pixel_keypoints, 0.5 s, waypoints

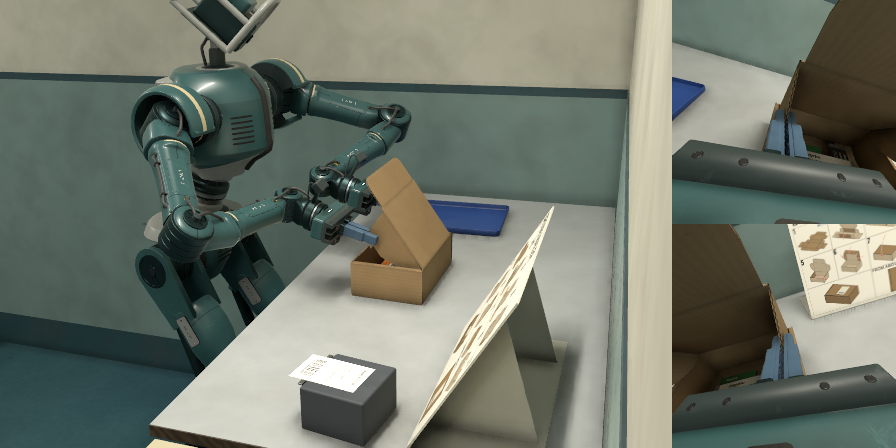R 78 29 1622, 89 34 -32, -43 35 -83, 3. L 158 -39 1807, 92 30 -25, -33 28 -90, 2. Base. Camera 699, -3 -94 -33

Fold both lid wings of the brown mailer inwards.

R482509507536524506531532503 L516469508562485503565481507 B500500500
